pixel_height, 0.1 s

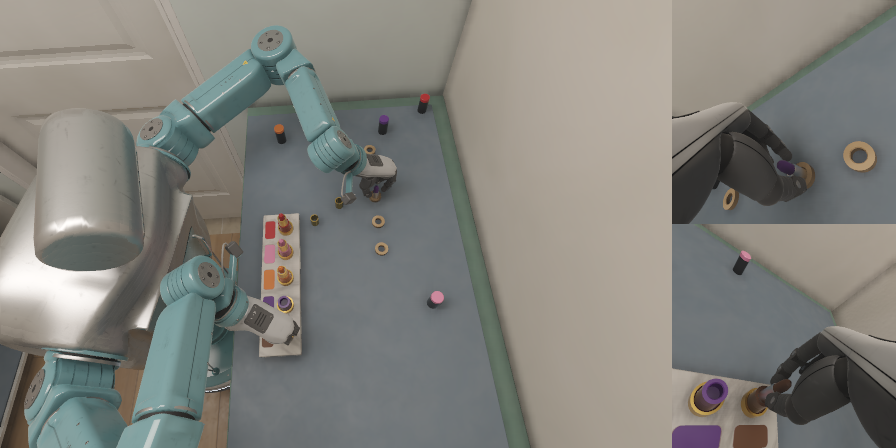R -125 713 122, 0 100 0, 89 0 -45, 1, tips 16 36 123, 21 58 125, 6 45 63. L 76 756 455, 0 100 0, -92 0 -39, 13, tips 15 -27 125, 16 -66 126, 6 -43 74. Base. Camera 799, -3 90 44, 100 3 0

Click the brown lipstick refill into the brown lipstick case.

R281330080500500500499t502522491i499478490m500500500 L376189043500500500499t500500500i500500500m500500500 B500500500
